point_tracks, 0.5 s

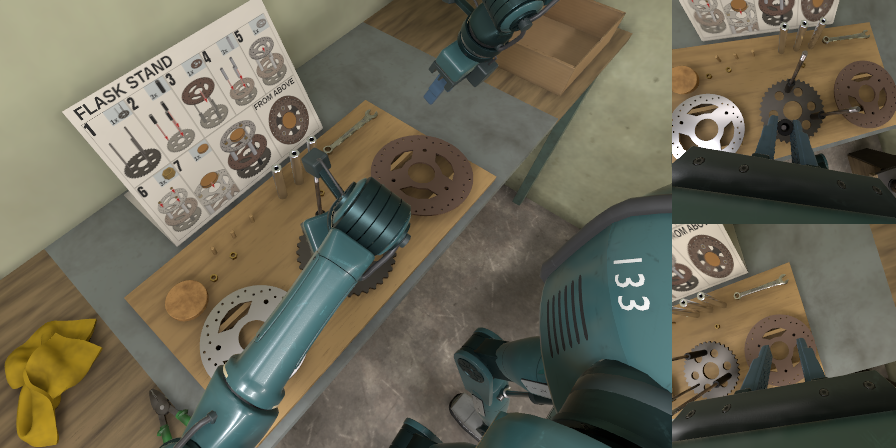R 182 -235 742, -22 26 94, 74 -58 33, 36. L 1 9 622, -16 8 98, 92 -34 18, 19. Base. Camera 724, -3 -53 -85
0: (475.2, 43.8, 0.629)
1: (428.4, 96.5, 0.733)
2: (449.4, 81.3, 0.751)
10: (352.5, 222.5, 0.504)
11: (347.9, 224.4, 0.625)
12: (323.7, 233.4, 0.618)
base: (0.000, 0.000, 0.000)

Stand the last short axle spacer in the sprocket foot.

0: (475.3, 43.7, 0.629)
1: (428.5, 96.5, 0.733)
2: (449.4, 81.3, 0.751)
10: (353.3, 258.9, 0.582)
11: (343.9, 256.2, 0.701)
12: (332.8, 260.5, 0.698)
